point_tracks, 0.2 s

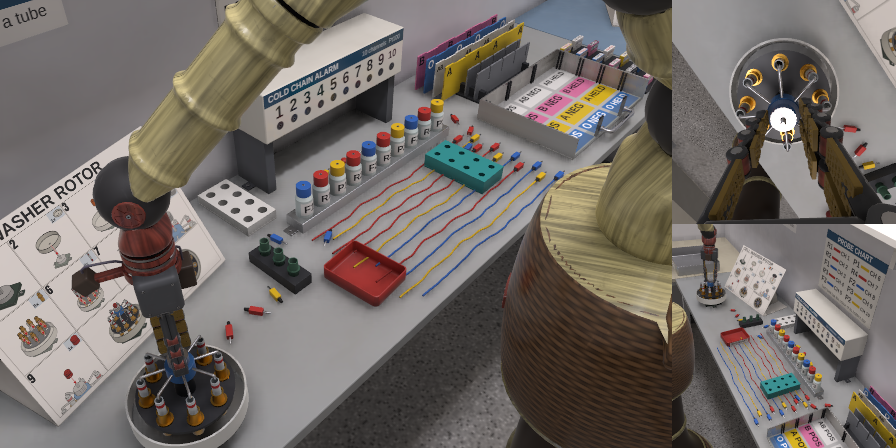R -223 176 882, 1 76 65, -36 -60 71, 36. Base. Camera 871, 0 -76 -65
0: (158.6, 290.3, 0.804)
1: (178.7, 365.3, 0.862)
2: (171.3, 335.2, 0.902)
base: (0.000, 0.000, 0.000)

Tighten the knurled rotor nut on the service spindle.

0: (158.4, 291.3, 0.804)
1: (181.5, 367.0, 0.861)
2: (168.0, 335.0, 0.904)
